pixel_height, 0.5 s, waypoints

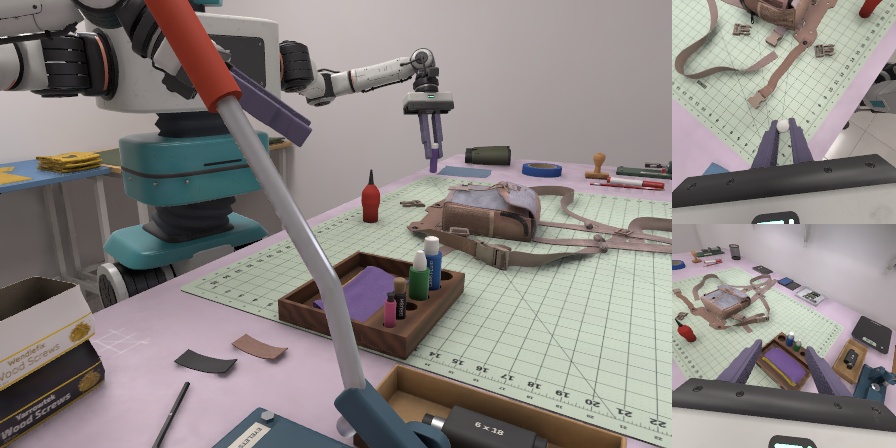R -46 62 595, 82 58 5, 6 0 -100, 80. L 263 203 1294, 9 91 -40, -97 0 -22, 19. Base. Camera 291, 0 30 96, 100 0 0

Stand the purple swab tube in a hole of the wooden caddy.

R297128228 L432141138500514500481
